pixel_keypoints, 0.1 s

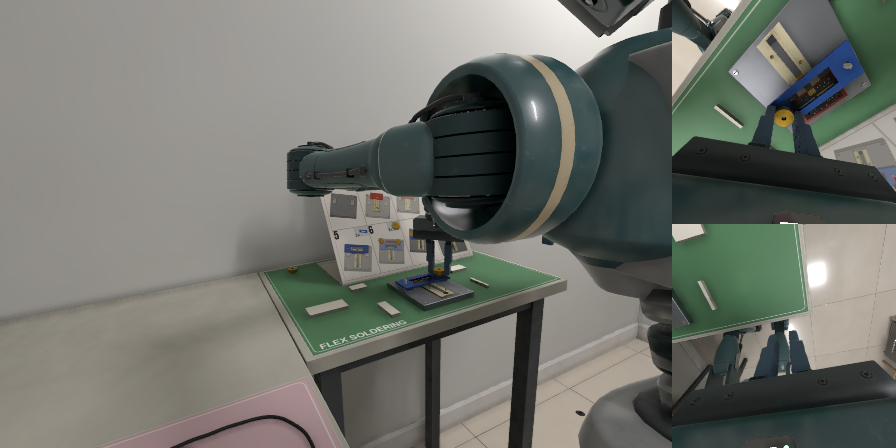R 475 31 692, 6 98 20, 91 -14 38, 15. L 241 103 734, 6 98 21, -86 -6 52, 25. Base. Camera 1161, -6 -98 -21

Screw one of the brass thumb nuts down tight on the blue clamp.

R718438500 L602488500595561504608566495 B500500500
